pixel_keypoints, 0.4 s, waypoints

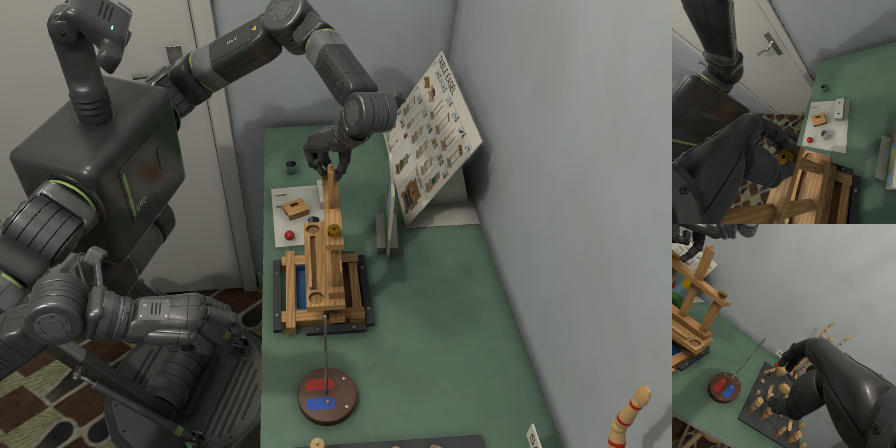R -181 171 837, 42 60 68, 89 -40 -20, 46, tips 15 16 124, 24 77 125, 6 77 125, -10 40 66, -21 39 59. L -9 -106 1141, 1 71 70, 74 47 -48, 16, tips 14 -32 124, 23 -61 125, 6 -66 125, -10 -43 56, -22 -42 51. Base. Camera 1021, 0 -71 -71

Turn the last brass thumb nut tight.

R328608501362679500396658501i500500500m500500500r500500500l500500500 L495347500500424503490416499t499495499i500501500m500503499r500500500l501501500 B500500500
